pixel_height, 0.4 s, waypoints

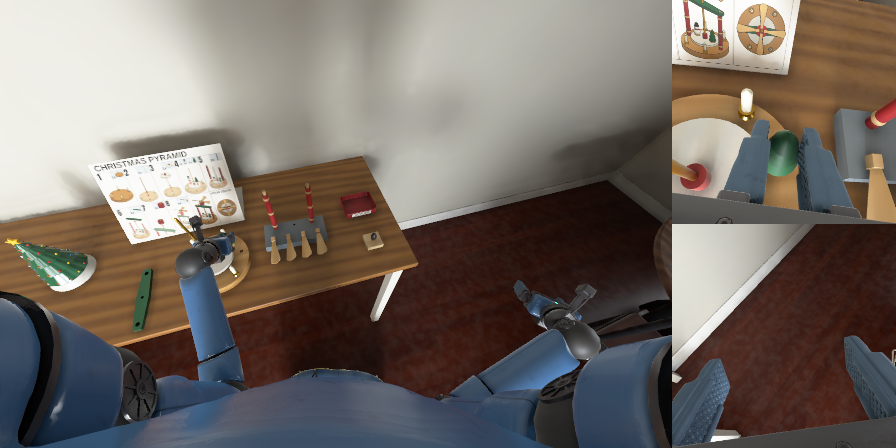R 584 713 261, 38 64 66, 87 0 -50, 94. L -358 695 445, -7 65 75, 99 -5 13, 26. Base. Head 3 54. Camera 826, 0 81 58, 100 0 0

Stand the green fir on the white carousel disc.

R537293113 L218244108503496500474 B500500500
